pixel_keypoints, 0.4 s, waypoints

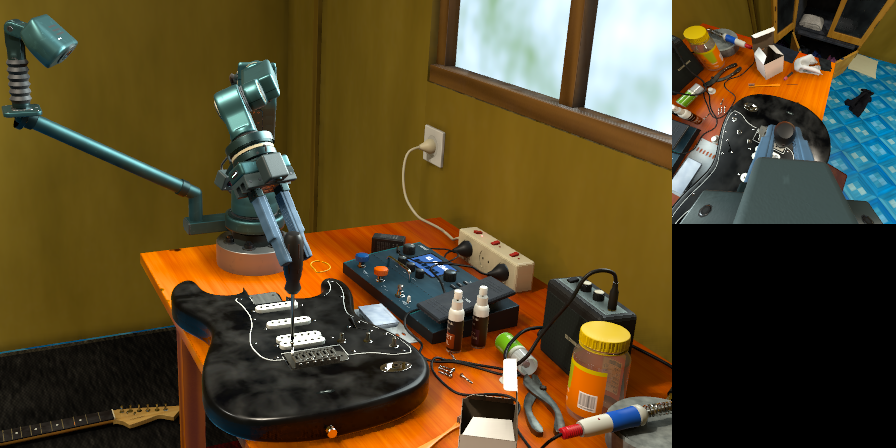R -57 40 1168, 38 90 -20, -78 19 -60, 23. Camera 1359, 3 -94 -34

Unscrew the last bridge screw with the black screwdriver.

R447420511464539490449541508
